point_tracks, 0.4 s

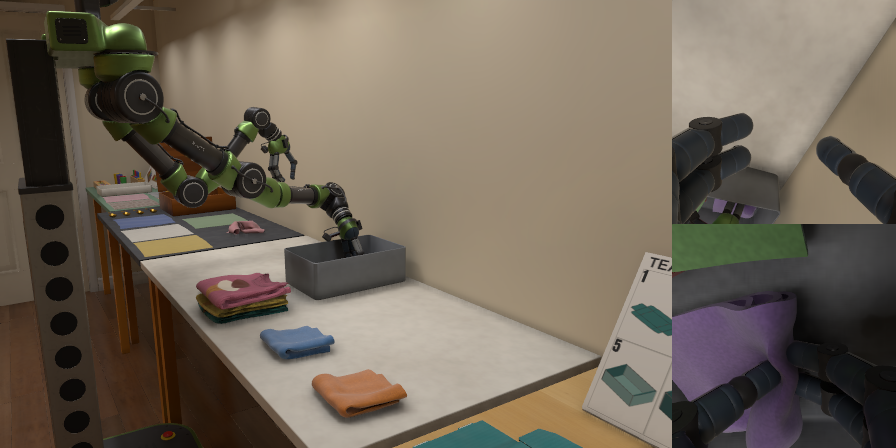R 70 127 1770, 28 95 12, -35 -2 94, 4, tips 0 -10 143, 12 10 145, -12 12 146. L -181 -171 2028, 21 96 15, 64 -26 72, 41, tips 0 30 146, 12 -28 147, -12 -29 147. Base. Camera 538, -3 -98 -21
0: (346.5, 227.0, 1.756)
1: (358.6, 263.3, 1.759)
2: (355.7, 262.7, 1.782)
3: (0.000, -0.010, 0.143)
4: (0.012, 0.010, 0.145)
5: (-0.012, 0.012, 0.146)
10: (277.6, 143.2, 2.010)
11: (291.1, 174.2, 2.050)
12: (279.2, 177.5, 2.006)
13: (0.000, 0.030, 0.146)
14: (0.012, -0.028, 0.147)
15: (-0.012, -0.029, 0.147)
base: (0.000, 0.000, 0.000)

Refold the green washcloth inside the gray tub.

0: (347.4, 227.4, 1.752)
1: (360.8, 264.2, 1.745)
2: (354.8, 262.7, 1.791)
3: (0.000, -0.025, 0.146)
4: (0.012, 0.023, 0.147)
5: (-0.012, 0.023, 0.147)
14: (0.012, -0.027, 0.147)
